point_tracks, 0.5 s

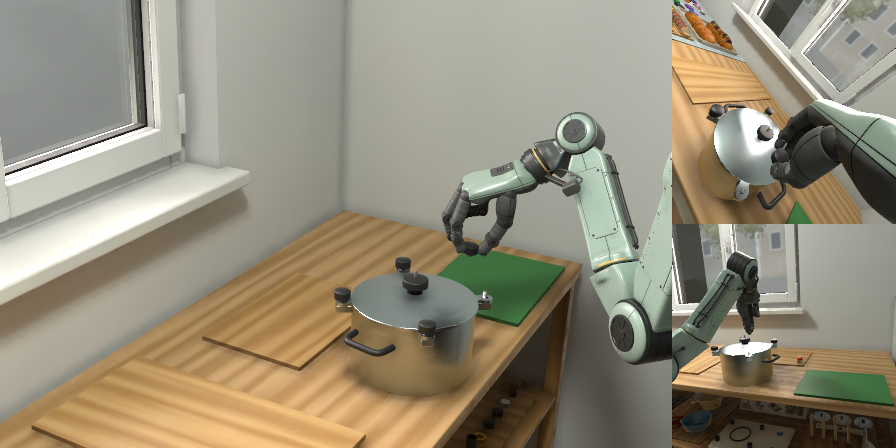R 237 34 1663, -22 87 43, -97 -23 -4, 22, tips 19 33 149, 31 74 150, 8 74 150, -13 51 68. Base. Camera 1662, 2 -93 -37
0: (490.1, 181.4, 1.611)
1: (481.5, 245.0, 1.664)
2: (458.4, 239.5, 1.662)
3: (0.019, 0.033, 0.149)
4: (0.031, 0.074, 0.150)
5: (0.008, 0.074, 0.150)
6: (-0.013, 0.051, 0.068)
base: (0.000, 0.000, 0.000)

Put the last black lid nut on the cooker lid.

0: (499.0, 210.5, 1.637)
1: (493.3, 273.8, 1.682)
2: (478.1, 272.0, 1.681)
3: (0.020, 0.043, 0.147)
4: (0.030, 0.069, 0.149)
5: (0.008, 0.070, 0.148)
6: (-0.013, 0.050, 0.068)
